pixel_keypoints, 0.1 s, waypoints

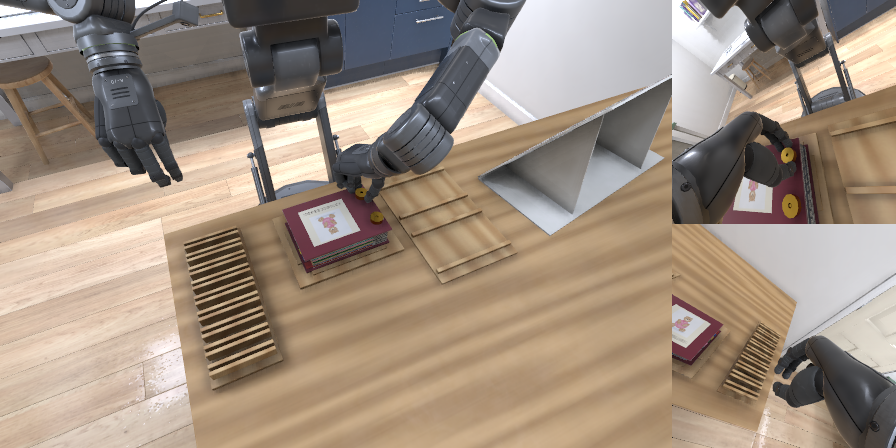R -245 -80 519, 0 62 79, 32 74 -59, 10, tips 15 34 124, 24 59 125, 7 59 125, -10 40 66, -22 39 60. L 50 -64 679, 0 60 80, 68 59 -44, 21, tips 14 -29 124, 24 -64 125, 6 -65 125, -11 -43 56, -22 -42 51. Base. Camera 556, 0 -62 -79

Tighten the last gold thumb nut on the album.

R297308500334409498335426503t501500500m500501500r500500500l500499499 L531374502537448515513450485t500502500i500499500m500498500r500500502l500501502 B501499500
